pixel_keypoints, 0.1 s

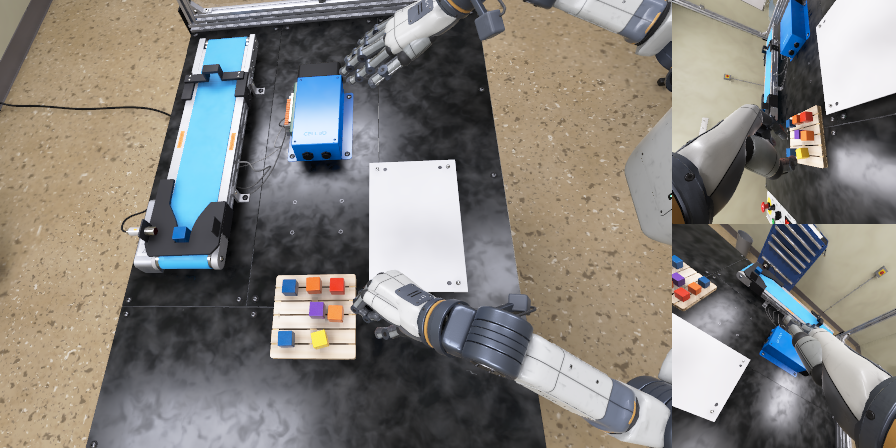R 120 -238 679, 13 42 90, -99 2 13, 28, tips 56 104 75, 26 140 101, 5 153 102, -17 145 98, -40 123 85. L 58 141 621, -38 54 75, 47 81 -35, 18, tips 15 -24 124, 15 -70 125, 6 -44 74, -10 -40 66, -21 -39 60. Camera 753, -13 -42 -90

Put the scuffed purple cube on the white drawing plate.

R574190500588283500556286501t499500500i500503496m500500500r500500500l499500500 L567584524528650515518612520t500500500i500500500m500500500r500500499l500500499
